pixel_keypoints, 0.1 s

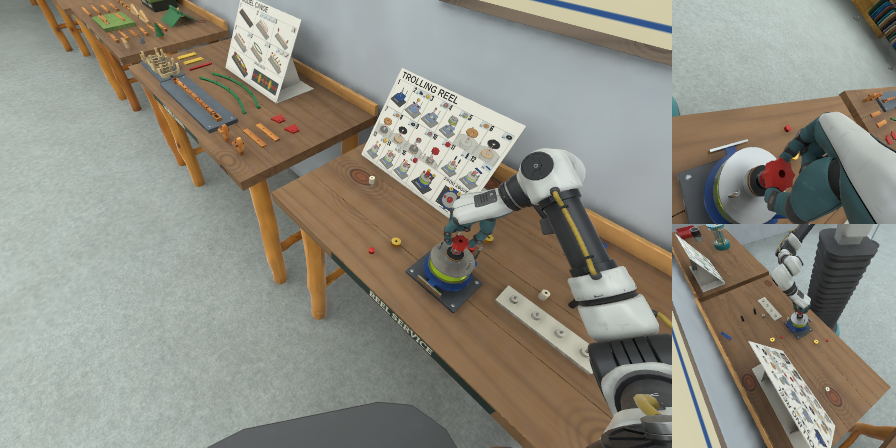R 271 38 698, 0 65 76, -99 -13 11, 18, tips 15 24 124, 15 68 125, 7 45 63, -10 42 56, -22 42 51. Base. Camera 1555, 0 -65 -76

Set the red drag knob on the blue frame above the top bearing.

R641467499627525501618524498t501510498i501490498m500500500r500501500l501500500 B500500500
